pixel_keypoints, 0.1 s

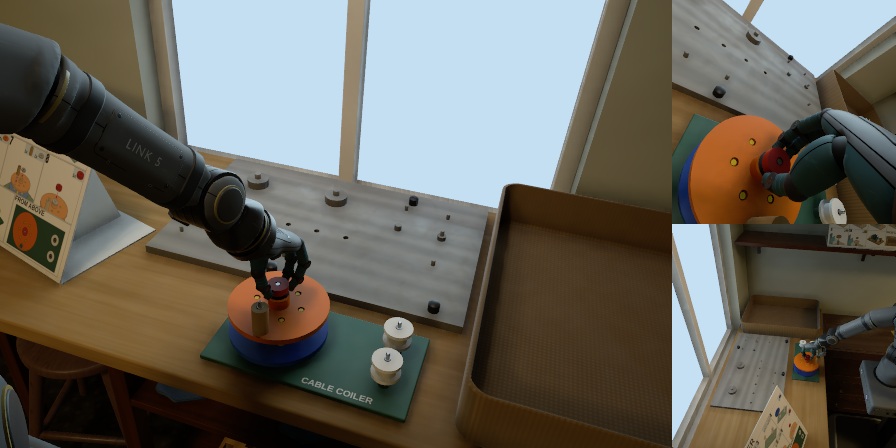R -77 84 776, -6 82 56, 72 -36 60, 21, tips 12 23 104, 20 57 105, 5 56 104. Base. Camera 613, 4 -82 -56

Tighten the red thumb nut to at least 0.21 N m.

R441478500433595508450586492t503516495i499492498m500493498
